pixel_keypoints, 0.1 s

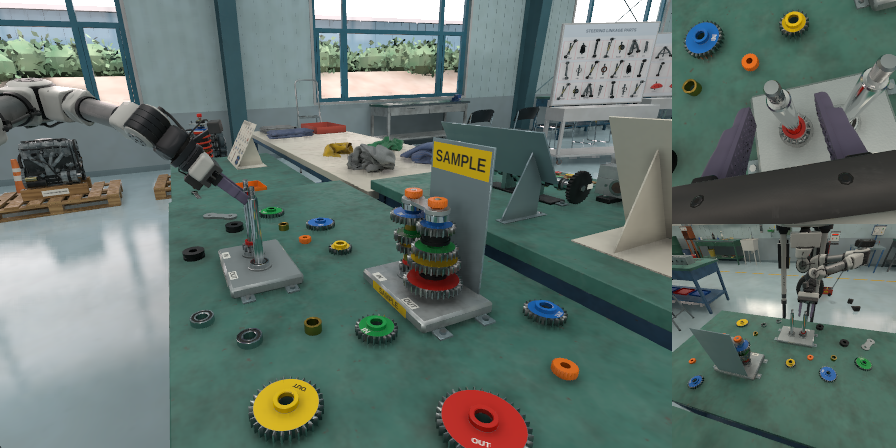R -211 -65 828, 68 55 49, 39 30 -87, 52. Base. Camera 389, -3 -94 -35

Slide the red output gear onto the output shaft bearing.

R353364458399416463404425460 B500500500
